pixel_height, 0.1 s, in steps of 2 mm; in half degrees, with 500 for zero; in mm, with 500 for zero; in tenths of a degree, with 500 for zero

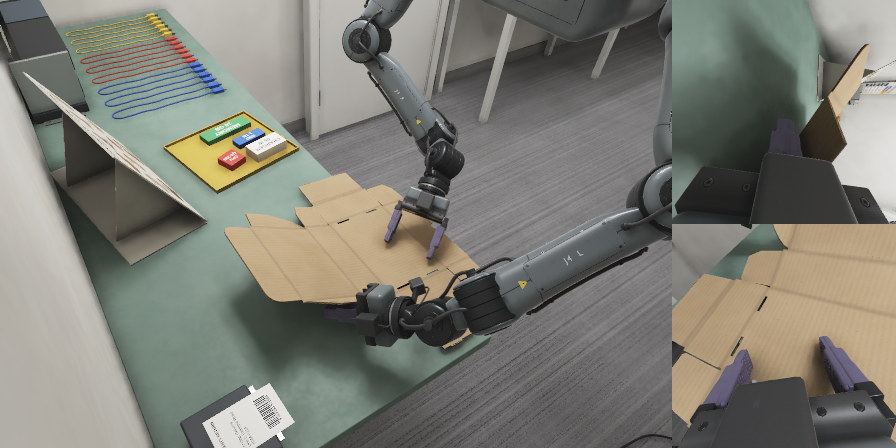R 186 781 732, -38 58 -72, -90 -4 44, 88. L 19 733 521, -79 46 40, -23 -84 50, 0. Base. Camera 1622, 2 70 71, 100 -3 0

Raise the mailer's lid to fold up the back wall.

R407246414510500486500 L344289466506513495501 B500500500
